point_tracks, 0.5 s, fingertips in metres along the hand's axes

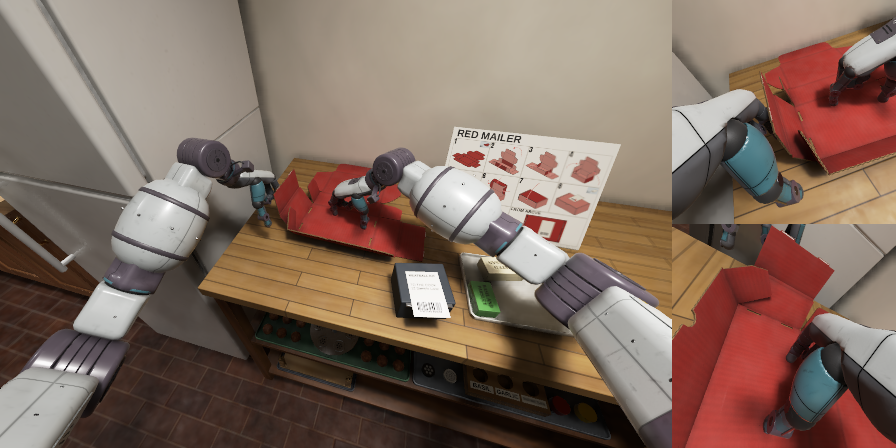R 38 -22 839, 0 71 71, -82 -40 40, 61, tips 20 0 153, 20 109 154, 9 54 92. L -183 -38 771, 27 81 53, -25 59 -77, 50, tips 21 -9 153, 22 -106 155, 9 -54 93. Base. Head -2 44. Camera 593, 0 -72 -70
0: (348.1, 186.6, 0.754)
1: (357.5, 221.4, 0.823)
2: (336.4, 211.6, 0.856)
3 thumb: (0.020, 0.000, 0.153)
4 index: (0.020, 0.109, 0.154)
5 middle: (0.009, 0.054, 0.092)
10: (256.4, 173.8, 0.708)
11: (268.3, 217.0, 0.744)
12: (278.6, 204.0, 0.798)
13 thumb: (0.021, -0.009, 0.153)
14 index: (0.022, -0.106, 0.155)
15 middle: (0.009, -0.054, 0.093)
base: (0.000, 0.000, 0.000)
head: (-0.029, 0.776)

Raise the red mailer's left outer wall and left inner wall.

0: (347.9, 192.0, 0.769)
1: (355.3, 225.0, 0.840)
2: (338.3, 217.1, 0.866)
3 thumb: (0.021, 0.005, 0.153)
4 index: (0.022, 0.110, 0.155)
5 middle: (0.009, 0.054, 0.091)
10: (256.9, 174.1, 0.712)
11: (267.7, 218.2, 0.744)
12: (279.6, 203.3, 0.806)
13 thumb: (0.021, 0.000, 0.154)
14 index: (0.021, -0.117, 0.156)
